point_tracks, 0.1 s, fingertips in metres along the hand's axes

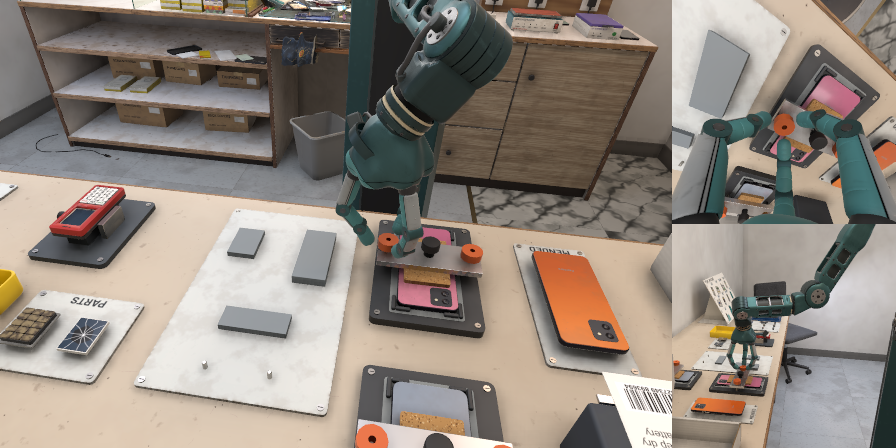R 68 15 564, 6 80 59, 99 2 -13, 35, tips 0 -26 153, 22 13 152, -22 13 152. Base. Camera 1208, 3 -80 -60
0: (389.1, 150.5, 0.493)
1: (366.3, 233.8, 0.568)
2: (409.2, 235.0, 0.561)
3 thumb: (0.000, -0.026, 0.153)
4 index: (0.022, 0.013, 0.152)
5 middle: (-0.022, 0.013, 0.152)
base: (0.000, 0.000, 0.000)

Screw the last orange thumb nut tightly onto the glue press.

0: (390.4, 152.6, 0.490)
1: (368.7, 240.5, 0.557)
2: (405.7, 227.6, 0.573)
3 thumb: (0.000, -0.026, 0.152)
5 middle: (-0.023, 0.013, 0.152)
